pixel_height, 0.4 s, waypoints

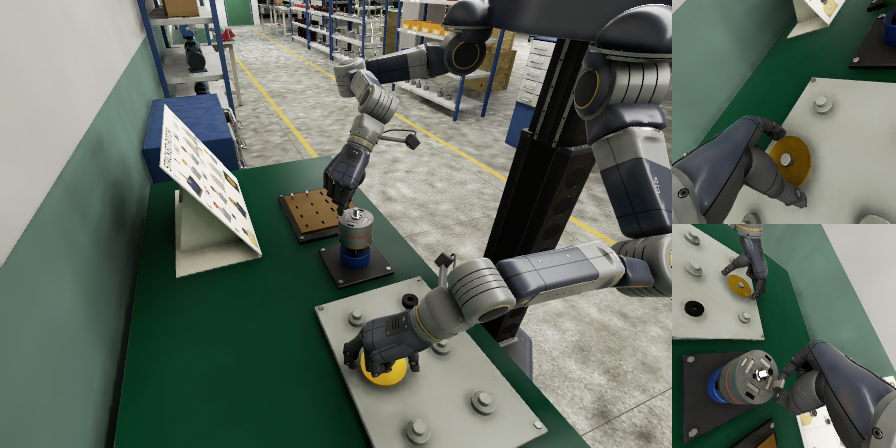R 11 419 659, -21 97 7, -41 -3 -91, 3, tips 15 34 124, 16 58 125, 7 45 63, -10 43 56, -22 42 51. L 78 543 352, 1 100 0, 99 -1 -14, 92, tips 15 6 125, 24 -100 126, 6 -100 125, -10 -40 66, -21 -39 60. Base. Camera 564, -1 58 82, 100 1 0

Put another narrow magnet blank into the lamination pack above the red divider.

R342208141500500500499t500499500i500500500m500500501r500500500l501499500 L383361021500500500500t500500500i500500500m500500500r500500500l499500500 B500500500
